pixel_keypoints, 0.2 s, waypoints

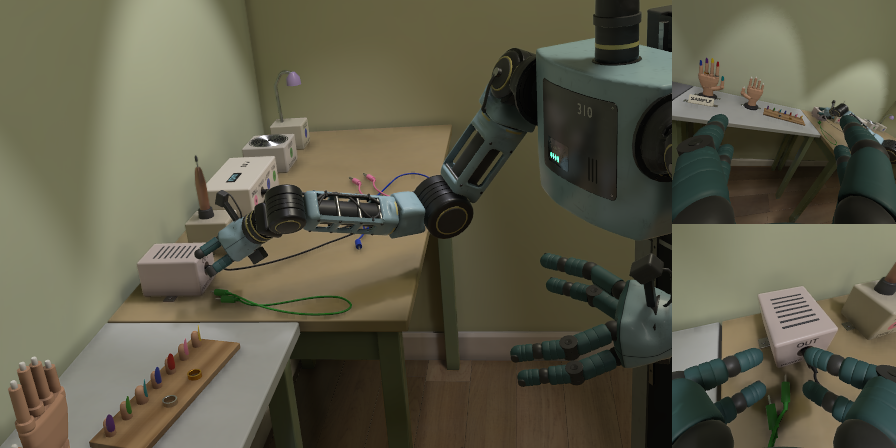R -237 65 1634, -68 41 61, 48 -38 79, 35, tips 19 -25 110, 19 25 110, -19 26 110, -19 -25 110. L 215 98 911, -87 -2 49, 38 -66 65, 112, tips 19 66 131, 19 -66 131, -19 -66 131, -19 66 131. Base. Camera 1528, -11 -92 -38

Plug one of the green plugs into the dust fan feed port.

R424499495374553488388535490t500500500i500500500m500500500r500500500 L824651500717573500689710500 B500500500
